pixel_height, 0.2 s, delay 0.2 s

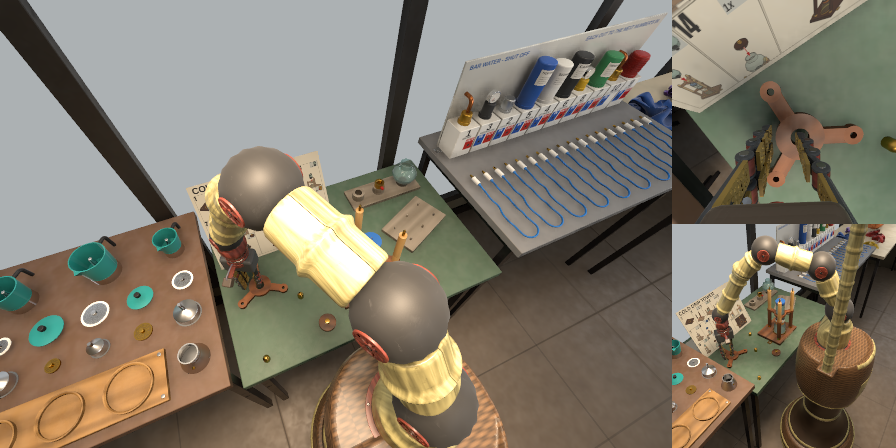R -269 928 420, 0 100 -1, 99 -1 -11, 33. Base. Head -23 55. Camera 961, 0 82 57, 100 0 0

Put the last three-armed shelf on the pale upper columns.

R251282022501500500500 B500500500
